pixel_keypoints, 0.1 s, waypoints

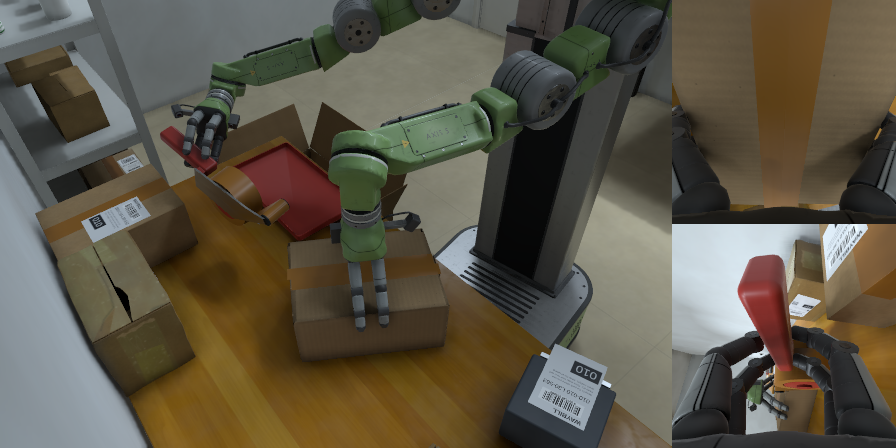R -270 -129 1039, -12 78 -62, -12 61 79, 15, tips 18 -18 146, 18 14 145, -18 15 145, -18 -16 147. L 48 96 906, 6 72 69, 10 68 -72, 126, tips 18 97 130, 18 -99 130, -18 -101 130, -18 100 130. Base. Camera 1536, -7 -72 -69

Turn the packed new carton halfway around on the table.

R378340500361394505362405494t500528486i500465479m500461477r500539476 L526510506503627520551545491t500496503i500508506m500508506r500493505 B500500500
